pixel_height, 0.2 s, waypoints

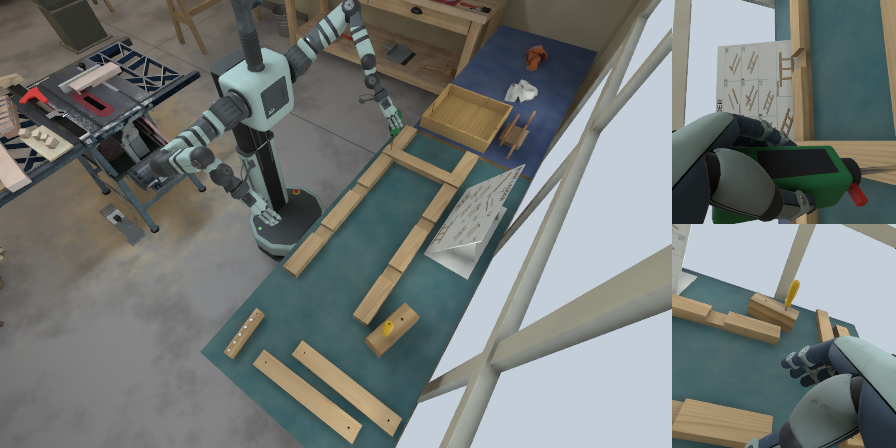R -240 906 639, 38 89 25, 55 0 -83, 80, tips 13 -7 104, 18 86 105, 3 86 105, -11 86 102. L 234 988 1166, 47 88 7, -26 6 96, 36, tips 9 -20 106, 22 -67 106, 4 -69 107, -10 -89 102. Base. Camera 1206, -2 84 54, 100 2 0

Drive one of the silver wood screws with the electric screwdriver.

R271209300500500500501t500500500i500500500m500500500r500501500 L392124206501500501485t506464487i498517497m500512497r500500500 B500500500
